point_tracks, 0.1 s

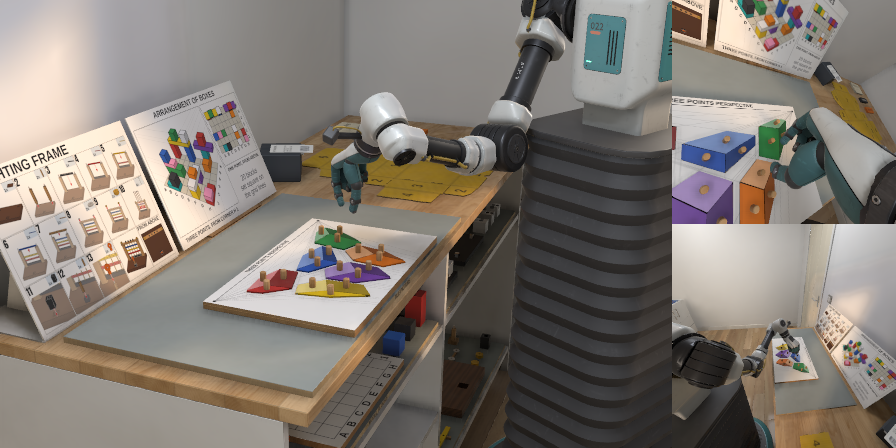R 22 -42 1776, 0 94 34, -50 -30 81, 18, tips 15 24 124, 15 69 125, 6 44 74, -10 40 66, -22 39 59. Base. Camera 1567, 0 -94 -34
0: (346.1, 143.7, 1.735)
1: (350.8, 204.8, 1.761)
2: (341.2, 199.5, 1.792)
3: (0.015, 0.024, 0.124)
4: (0.015, 0.069, 0.125)
5: (0.006, 0.044, 0.074)
6: (-0.010, 0.040, 0.066)
7: (-0.022, 0.039, 0.059)
base: (0.000, 0.000, 0.000)

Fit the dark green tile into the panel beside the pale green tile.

done
